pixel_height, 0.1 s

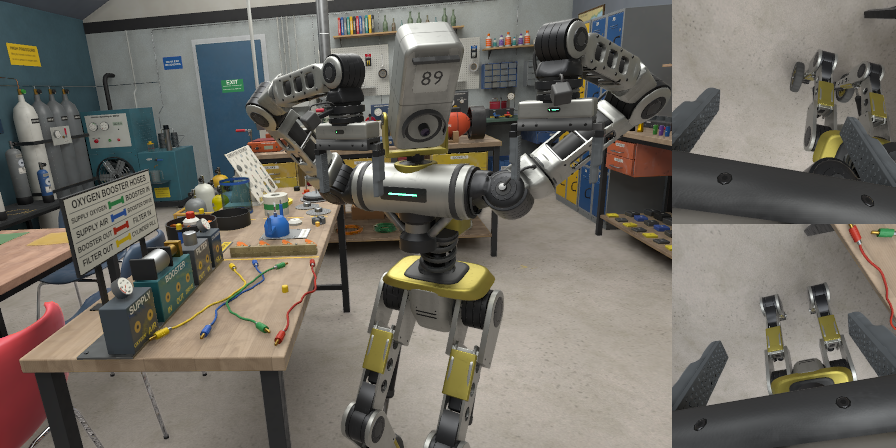R 16 174 865, 0 100 0, -82 0 57, 110. L 356 155 778, 0 100 0, -82 0 57, 110. Base. Camera 520, -2 27 96, 100 7 0

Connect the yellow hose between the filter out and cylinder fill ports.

R349187345 L552173364 B506499442
